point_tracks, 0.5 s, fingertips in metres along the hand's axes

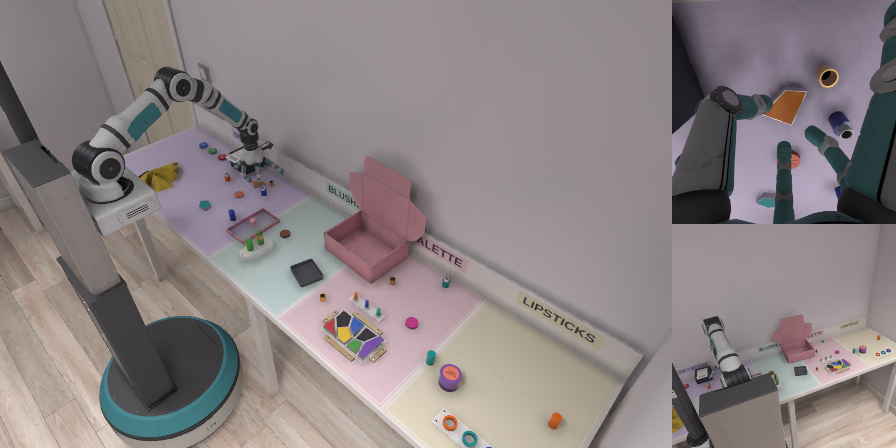R -357 -212 2065, 3 76 65, -20 64 -74, 50, tips 0 -33 147, 112 -37 129, 19 27 147, -19 27 147, -111 -36 131. Base. Camera 1213, -2 -76 -65
0: (251.2, 152.4, 1.987)
1: (257.6, 171.2, 2.091)
2: (252.5, 180.0, 2.039)
3 thumb: (0.000, -0.033, 0.147)
4 index: (0.112, -0.037, 0.129)
5 middle: (0.019, 0.027, 0.147)
6 ring: (-0.019, 0.027, 0.147)
7 little: (-0.111, -0.036, 0.131)
base: (0.000, 0.000, 0.000)

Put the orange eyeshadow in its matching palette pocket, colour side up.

0: (251.5, 156.1, 1.999)
1: (257.9, 174.5, 2.103)
2: (252.8, 183.4, 2.051)
3 thumb: (0.000, -0.033, 0.146)
7 little: (-0.113, -0.037, 0.129)
